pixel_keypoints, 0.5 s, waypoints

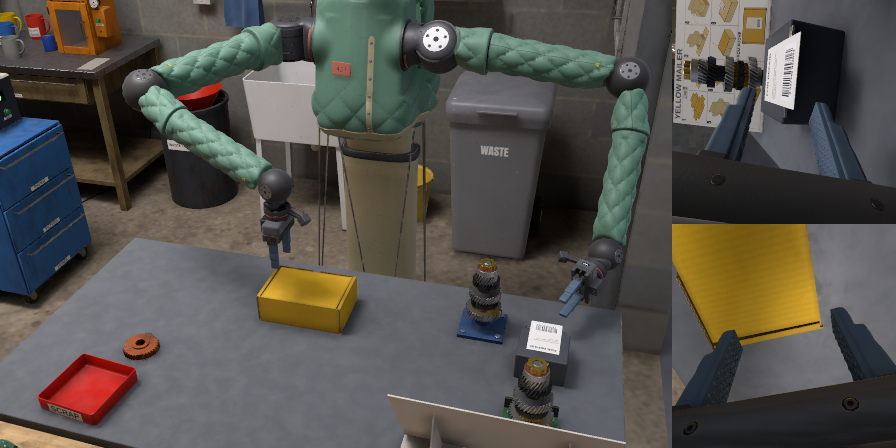R -147 86 1858, 3 87 49, -30 47 -83, 72. L 586 209 1778, -67 61 -43, 24 72 65, 44. Base. Camera 2032, -4 -86 -51

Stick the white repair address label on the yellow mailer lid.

R441487500449538492440554508 L739591491714649491714625490 B500500500
